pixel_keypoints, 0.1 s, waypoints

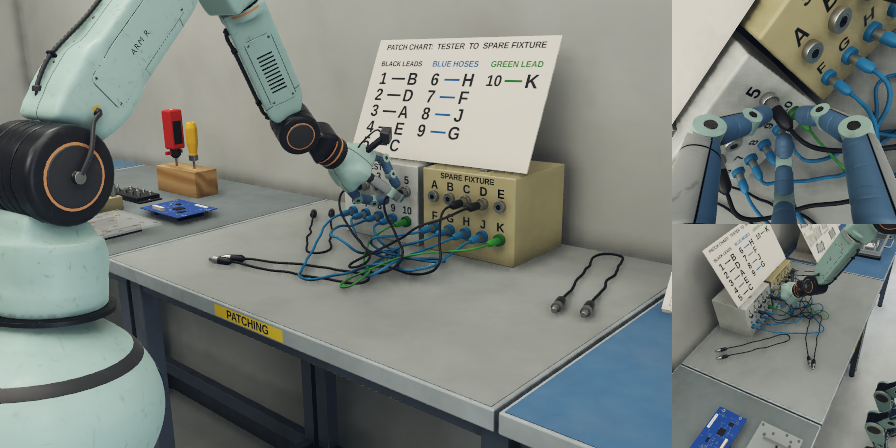R 105 -60 1367, 70 42 58, -25 90 -35, 25, tips 0 -21 147, 17 10 146, -17 10 146. Base. Camera 415, -4 -96 -26

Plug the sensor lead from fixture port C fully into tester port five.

R509408496554433498548470496t500500500i503501501m496502501 B500500500
